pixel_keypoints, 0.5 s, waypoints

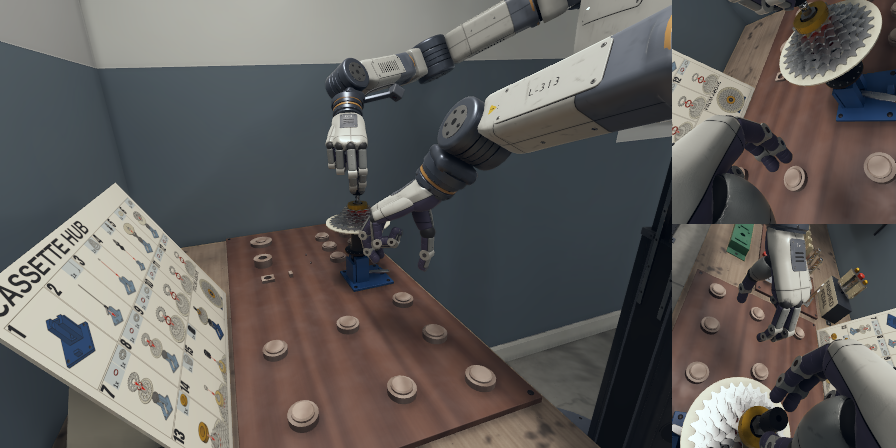R 42 -79 695, 5 94 33, -5 33 -94, 25, tips 15 27 124, 23 67 126, 7 67 125, -10 40 65, -22 39 59. L 102 54 561, 5 94 34, 85 14 -51, 61, tips 15 -8 124, 24 -85 125, 6 -85 125, -10 -40 66, -21 -39 60. Base. Camera 1210, -5 -94 -34

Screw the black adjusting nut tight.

R517346499510438492530441506t500500500i500500500m500500500r500500499l500500500 L563439499587557497538541501t500501500i500500500m500500500r500500499l500500500 B500500500
